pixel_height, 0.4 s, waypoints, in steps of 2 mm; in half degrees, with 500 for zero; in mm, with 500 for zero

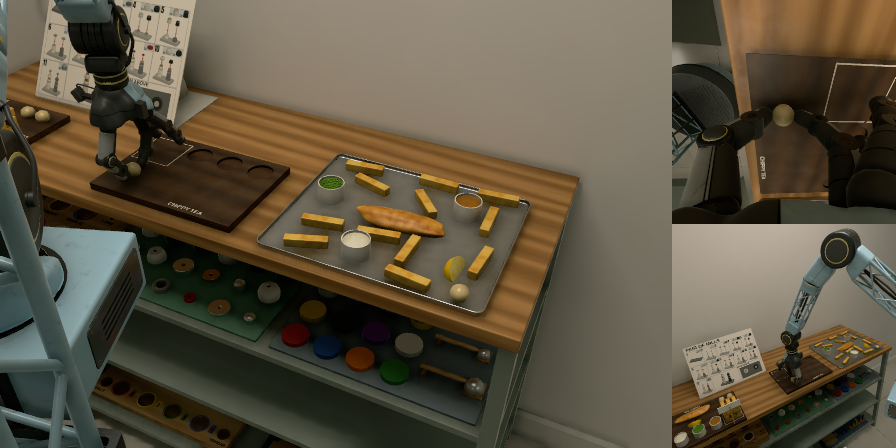R -399 687 1122, 2 100 4, 45 -4 89, 27, tips 0 -28 176, 30 113 166, 0 23 178, -30 114 166. Camera 1600, 0 60 80, 100 -1 0

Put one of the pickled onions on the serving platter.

R133168452500500500485t500502499i500500500m500497499r500500500
